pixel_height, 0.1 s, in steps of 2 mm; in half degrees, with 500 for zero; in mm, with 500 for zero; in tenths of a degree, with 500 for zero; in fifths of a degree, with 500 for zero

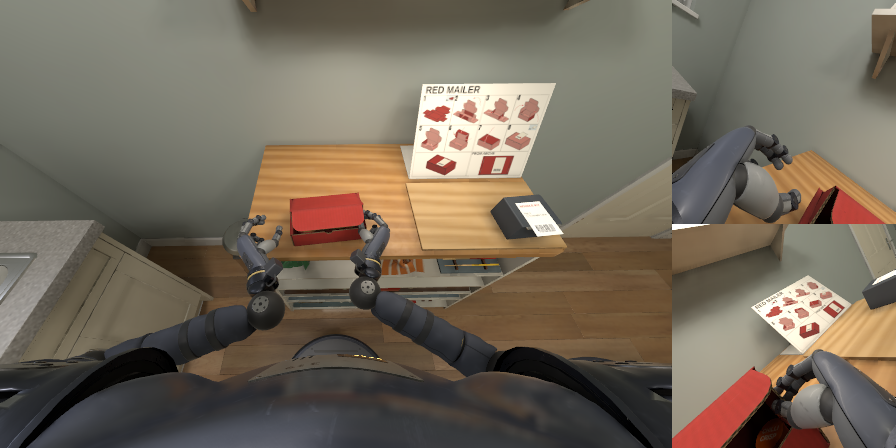R 76 533 367, -40 25 88, 87 -18 45, 0, tips 16 41 125, 24 57 126, 6 54 124, -10 43 56, -22 41 51. L -173 494 315, 27 35 90, 89 26 -37, 33, tips 15 -23 125, 24 -70 126, 6 -71 125, -10 -41 64, -21 -39 58. Base. Head 0 57. Camera 1495, 0 84 54, 100 0 0

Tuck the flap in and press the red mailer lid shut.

R361217479499499499500t495511496i499493498m500499500r500500500l500500500 L267218507493511512500t501500500i500500500m500500500r500500501l500500500 B500500500
